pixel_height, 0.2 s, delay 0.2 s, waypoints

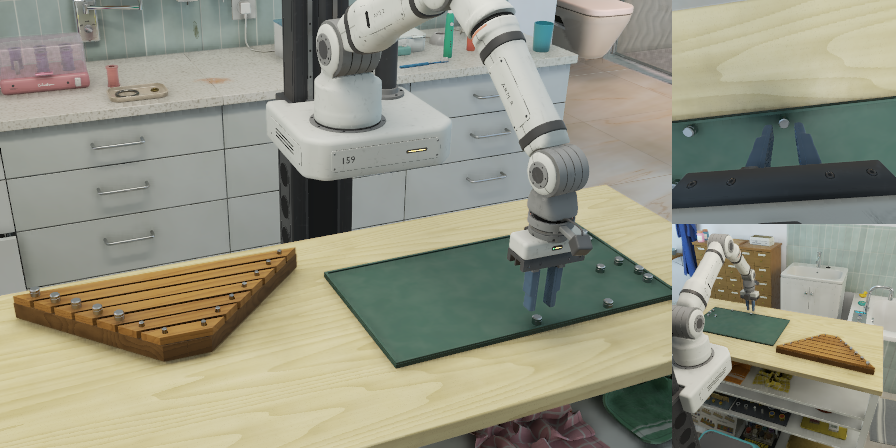R 329 695 1118, 0 100 0, -94 0 -35, 26. Base. Camera 746, 0 45 89, 100 -1 0

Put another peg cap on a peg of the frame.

R537308034499500500500 B501500500
